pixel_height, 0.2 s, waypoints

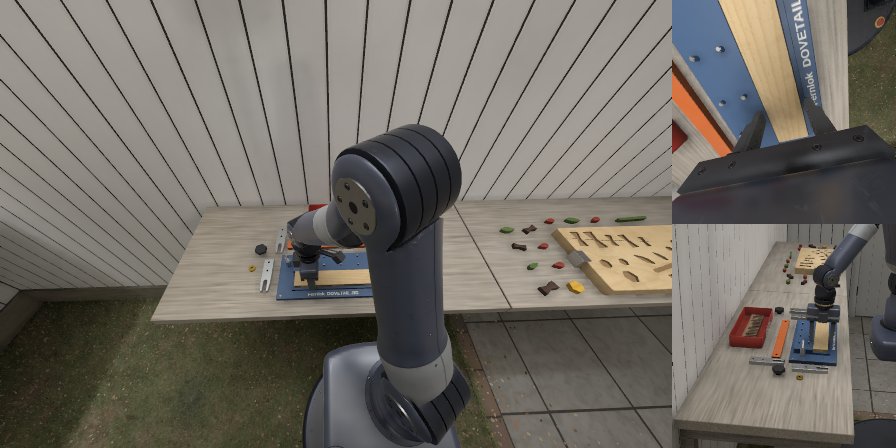R -72 625 342, 0 100 1, 4 1 -100, 58. Base. Camera 673, 0 75 66, 100 0 0

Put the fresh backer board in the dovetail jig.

R308270074499490500500 B500500500
